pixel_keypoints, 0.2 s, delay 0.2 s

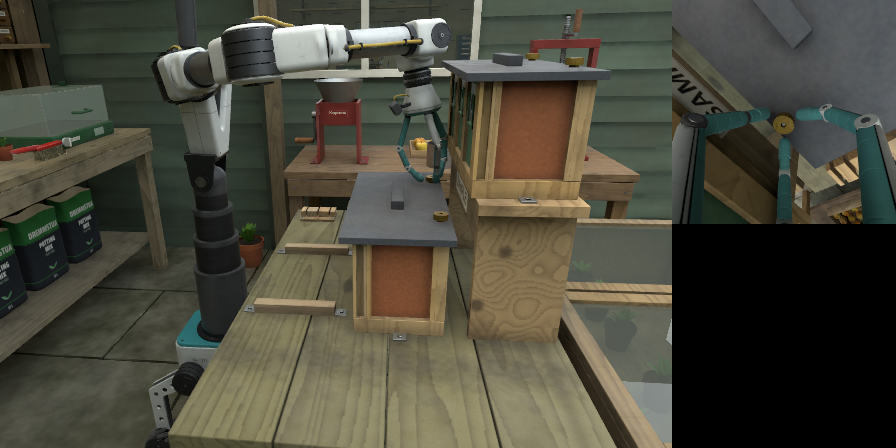R 217 -108 1091, 19 94 29, -17 -26 95, 38, tips 0 -26 199, 21 12 198, -23 14 199. Base. Camera 500, -2 -93 -36

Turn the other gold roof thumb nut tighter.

R585348495601429499585424501t500499500i508505503m500499500 B500500500
